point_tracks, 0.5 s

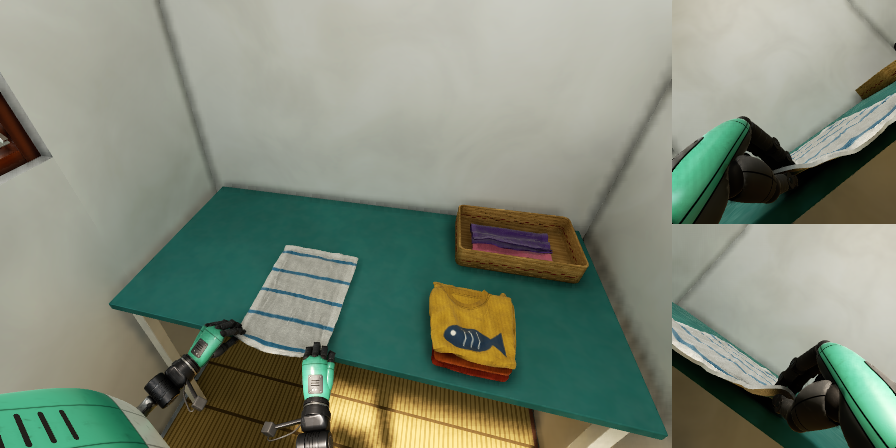R -58 348 892, 2 -5 100, -3 -100 -5, 0, tips 16 44 122, 21 58 125, 4 56 124, -12 53 122, -28 55 109. L -273 311 953, 50 3 87, -31 94 15, 0, tips 16 -40 125, 21 -55 126, 4 -55 127, -13 -47 121, -28 -49 109. Base. Camera 1651, -4 -78 -62
0: (308.5, 377.6, 0.772)
1: (313.0, 358.4, 0.892)
2: (312.8, 350.9, 0.891)
3: (0.016, 0.044, 0.122)
4: (0.021, 0.058, 0.125)
5: (0.004, 0.056, 0.124)
6: (-0.012, 0.053, 0.122)
7: (-0.028, 0.055, 0.109)
10: (202.7, 345.1, 0.849)
11: (237.3, 336.2, 0.954)
12: (239.2, 329.9, 0.951)
13: (0.016, -0.040, 0.125)
14: (0.021, -0.055, 0.126)
15: (0.004, -0.055, 0.127)
16: (-0.013, -0.047, 0.121)
17: (-0.028, -0.049, 0.109)
base: (0.000, 0.000, 0.000)

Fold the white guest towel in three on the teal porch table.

0: (307.0, 361.2, 0.749)
1: (311.7, 350.6, 0.867)
2: (311.5, 342.6, 0.869)
3: (0.017, 0.060, 0.115)
4: (0.020, 0.046, 0.120)
5: (0.004, 0.053, 0.122)
10: (201.7, 328.2, 0.826)
11: (234.7, 326.9, 0.932)
12: (237.5, 320.3, 0.932)
13: (0.016, -0.054, 0.120)
14: (0.021, -0.047, 0.123)
15: (0.005, -0.047, 0.124)
17: (-0.028, -0.050, 0.109)
